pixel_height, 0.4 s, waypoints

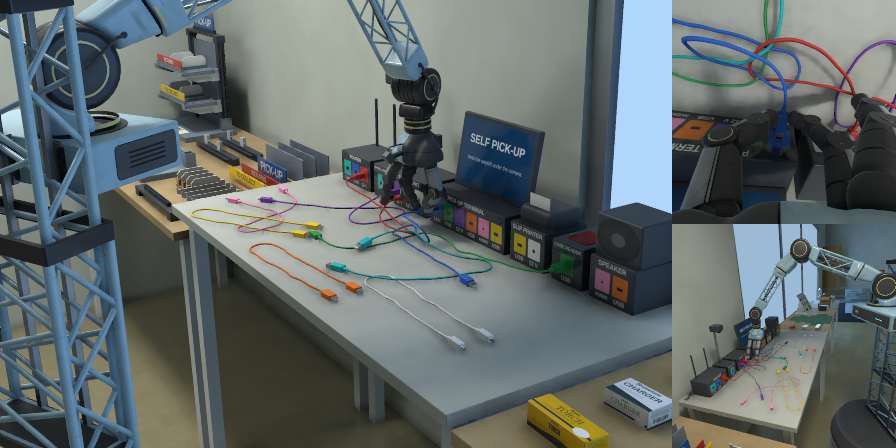R 169 647 1957, 4 100 6, -59 -3 81, 10, tips 0 -19 175, 30 96 176, 0 14 177, -30 94 176. Base. Camera 705, -1 33 94, 100 4 0

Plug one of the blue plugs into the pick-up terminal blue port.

R421204055500500500490t500518493i500501499m500473487r500500500
